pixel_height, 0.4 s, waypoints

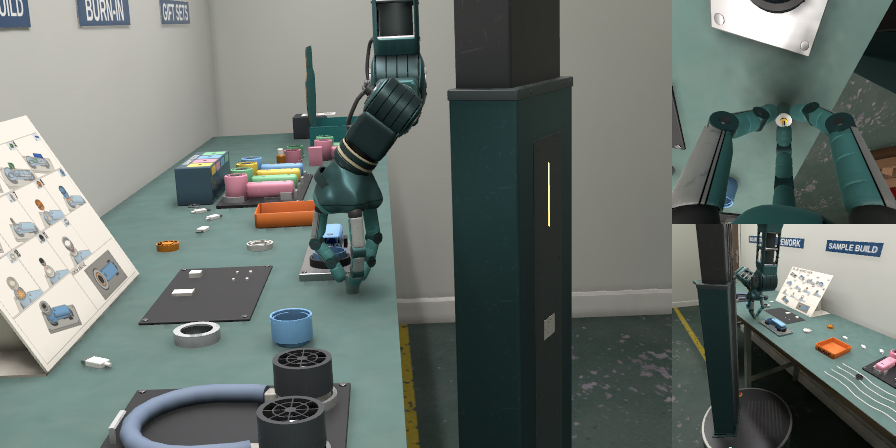R 3 348 1260, 0 100 0, 95 0 -30, 16, tips 0 -17 153, 14 8 154, -15 8 154. Base. Camera 379, -1 21 98, 100 5 0

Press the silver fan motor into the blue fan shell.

R348255051500503500509t500532478i462478464m538478464 B500500500
